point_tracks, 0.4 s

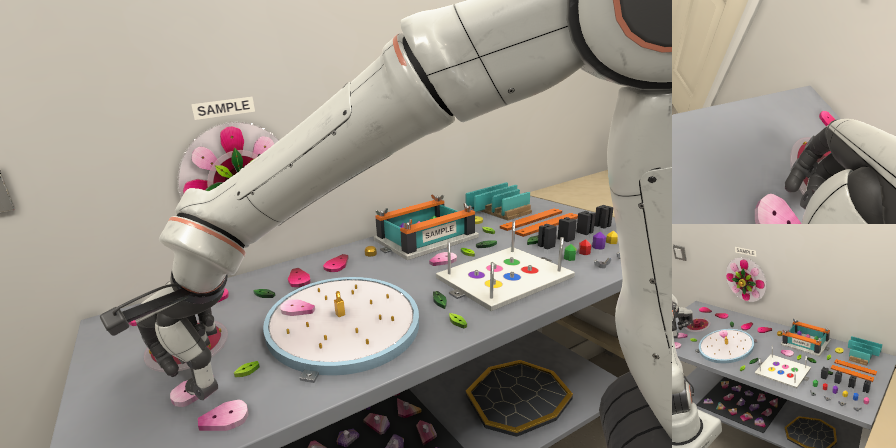R -222 235 607, 11 93 35, -75 -15 65, 24, tips 24 34 155, 24 98 156, 9 62 105, -14 57 94, -31 55 85. Base. Camera 426, -11 -93 -34
0: (164.3, 312.5, 0.565)
1: (192.7, 388.1, 0.593)
2: (177.4, 376.0, 0.621)
3: (0.024, 0.034, 0.155)
4: (0.024, 0.098, 0.156)
5: (0.009, 0.062, 0.105)
6: (-0.014, 0.057, 0.094)
7: (-0.031, 0.055, 0.085)
base: (0.000, 0.000, 0.000)

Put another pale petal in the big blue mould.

0: (166.2, 322.1, 0.570)
1: (194.2, 396.7, 0.598)
2: (179.0, 384.3, 0.626)
3: (0.024, 0.035, 0.155)
7: (-0.030, 0.055, 0.084)
